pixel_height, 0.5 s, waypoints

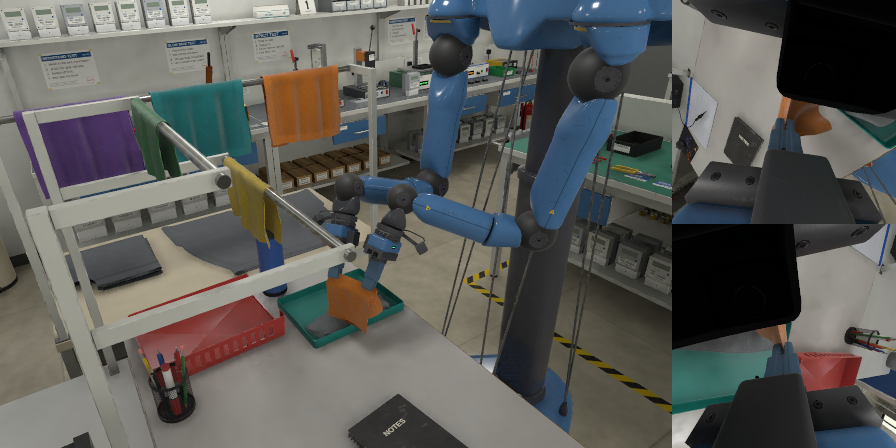R -37 666 1053, -20 86 -47, -47 -51 -72, 4. L 46 667 998, -40 85 -34, 47 51 72, 2. Base. Camera 834, -2 45 89, 100 5 0

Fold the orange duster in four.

R319265166491527507499 L345280165491527508498 B500500500
